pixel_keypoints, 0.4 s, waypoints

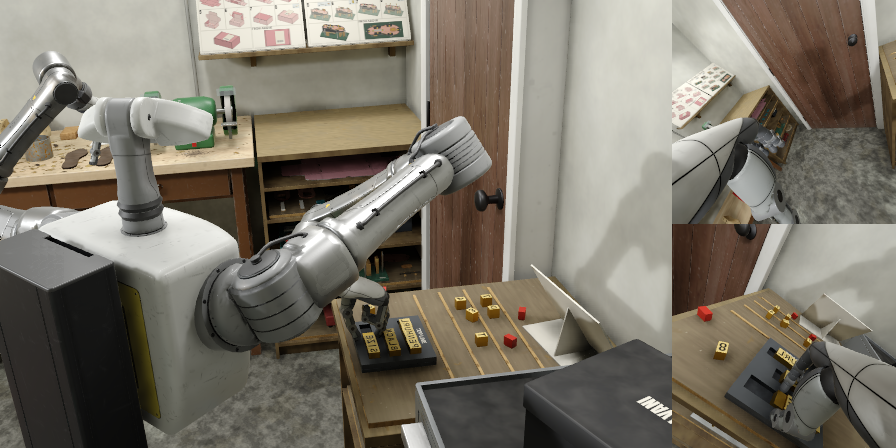R 63 216 1464, 5 92 40, 99 -9 9, 15, tips 15 29 133, 16 71 135, 7 49 68, -11 47 60. L -503 -163 1688, 5 92 39, -64 33 -70, 104, tips 9 10 133, 25 -112 135, 6 -113 135, -11 -113 131. Camera 823, -5 -92 -39

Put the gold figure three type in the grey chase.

R539556498531638499551636496t500501500i500502501m500499505r500498505 L274317500
